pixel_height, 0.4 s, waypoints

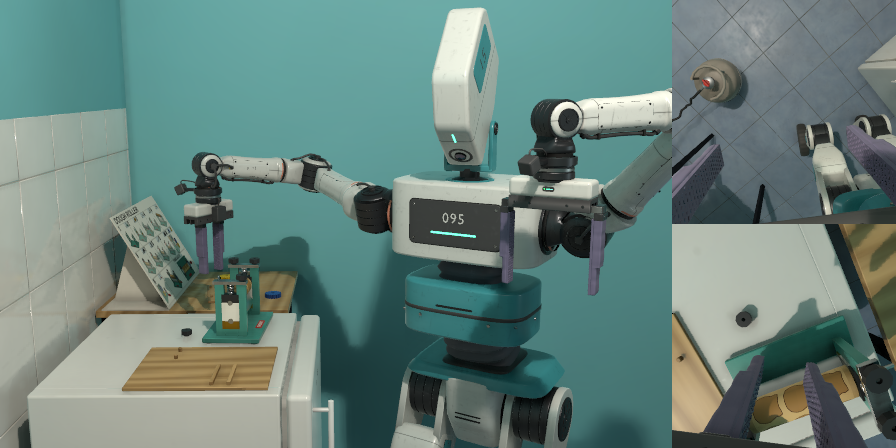R -320 442 1799, 0 100 0, 57 0 82, 42. L 341 309 1144, 0 100 0, -83 0 55, 128. Base. Camera 607, 0 18 98, 100 1 0

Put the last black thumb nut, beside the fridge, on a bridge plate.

R189289116500421501500 L548279298 B500500500
